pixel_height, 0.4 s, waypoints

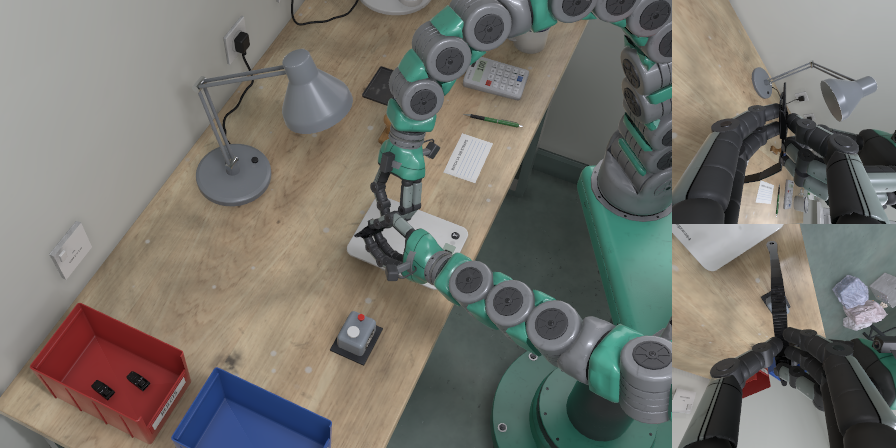R 84 1216 862, -15 91 -39, 66 -21 -72, 0, tips 0 -10 145, 12 7 147, -12 8 147. L 56 1218 832, -65 30 69, 7 -89 45, 2, tips 0 10 145, 12 -9 146, -12 -8 147. Camera 1502, -1 82 57, 100 1 0

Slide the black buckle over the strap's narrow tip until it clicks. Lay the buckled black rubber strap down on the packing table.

R388215288499500501499t500532479i500474485m500473484 L377228282500501500498t500469479i500525487m500527485
